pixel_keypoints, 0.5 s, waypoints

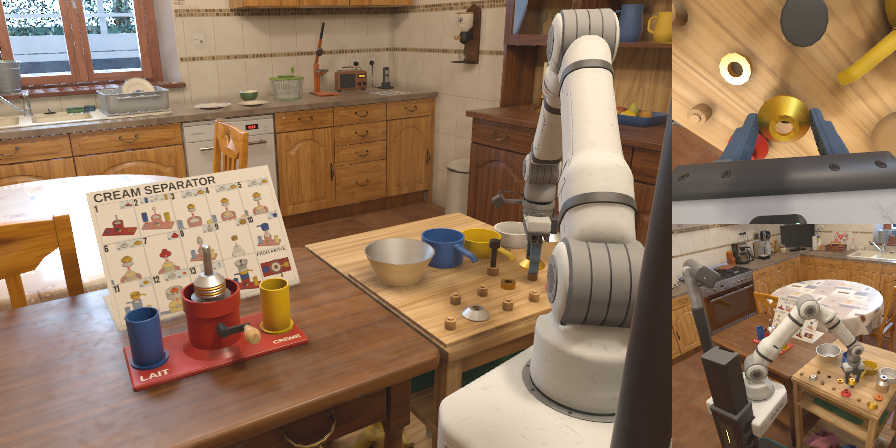R 457 89 1288, 2 94 34, 22 -33 92, 56. Base. Camera 582, -3 -94 -33

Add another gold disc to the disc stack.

R660457458656543460655526457
